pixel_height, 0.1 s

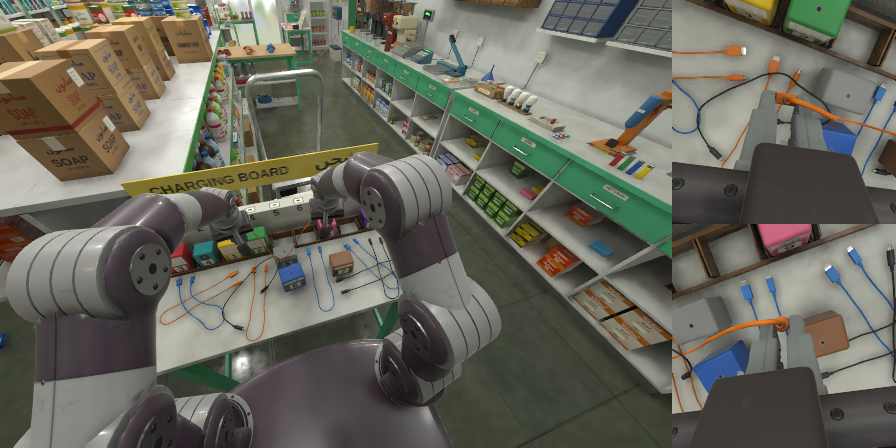R -31 540 498, -5 94 35, 99 0 14, 11. L -291 536 423, -16 93 32, 90 0 44, 16. Base. Camera 769, 0 74 67, 100 0 0

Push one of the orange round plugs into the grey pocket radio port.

R324220229500499500490 L238237234500499500484 B500500500
